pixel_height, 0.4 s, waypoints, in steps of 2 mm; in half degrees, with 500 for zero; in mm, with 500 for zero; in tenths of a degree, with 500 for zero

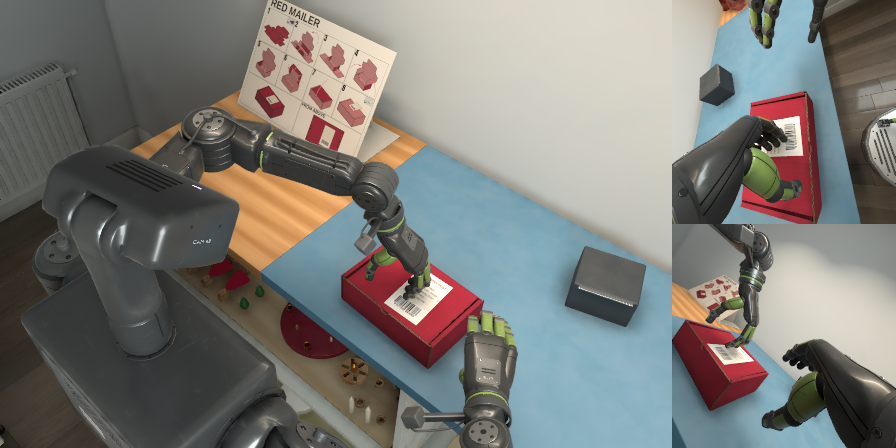R 220 889 579, 11 76 64, 15 -65 75, 85, tips 15 -3 124, 21 96 126, 4 97 125, -12 97 122, -28 97 106. L 99 924 747, -29 95 8, -92 -30 27, 61, tips 15 -9 124, 21 -85 125, 4 -85 125, -13 -85 121, -27 -87 109. Base. Camera 1893, 0 72 70, 100 0 0

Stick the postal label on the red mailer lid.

R470349502500500500499t500500500i500500500m500500500r500500500l500500500 L360244502500500500501t500499500i500500500m500500500r500500500 B500500500
